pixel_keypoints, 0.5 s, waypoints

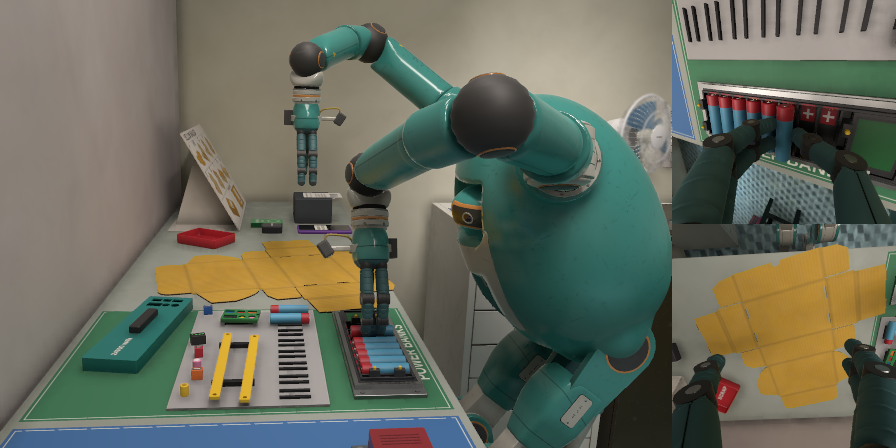R -66 -108 1293, -3 98 22, 10 22 -97, 126, tips 0 -75 146, 12 74 147, -12 74 147. L 54 154 929, 1 99 -12, -10 12 99, 14, tips 0 16 146, 12 -15 147, -12 -15 147. Base. Camera 386, 3 -98 -22

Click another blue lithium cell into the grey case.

R469338500 L536518471531627507536638498t500505500i500496500m500496500 B500500500
